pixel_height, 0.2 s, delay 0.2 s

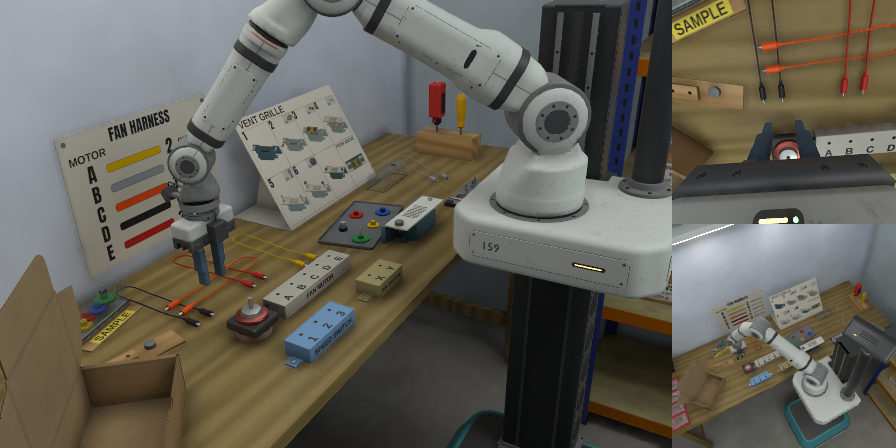R -264 548 987, 0 100 0, 56 -1 83, 30. Base. Camera 650, -3 42 91, 100 6 0

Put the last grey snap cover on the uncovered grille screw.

R154305081500500501500 B500500500
